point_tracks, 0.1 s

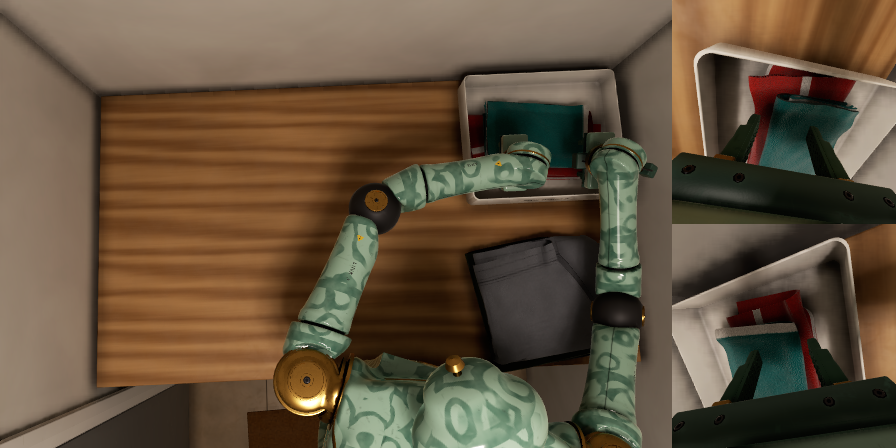R 544 -144 1169, 16 -16 97, 3 99 16, 58. L 370 -140 1173, 11 -16 98, -4 -99 -16, 59. Base. Camera 2025, 0 -14 -99
0: (600.8, 159.9, 1.052)
1: (583.6, 139.4, 1.163)
2: (582.0, 175.1, 1.175)
10: (514.7, 162.3, 1.055)
11: (503.0, 141.5, 1.167)
12: (502.8, 177.5, 1.179)
base: (0.000, 0.000, 0.000)

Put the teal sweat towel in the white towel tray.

0: (608.8, 156.7, 1.020)
1: (590.2, 134.3, 1.130)
2: (588.2, 173.4, 1.144)
10: (520.3, 158.0, 1.022)
11: (507.7, 135.9, 1.133)
12: (507.4, 174.8, 1.147)
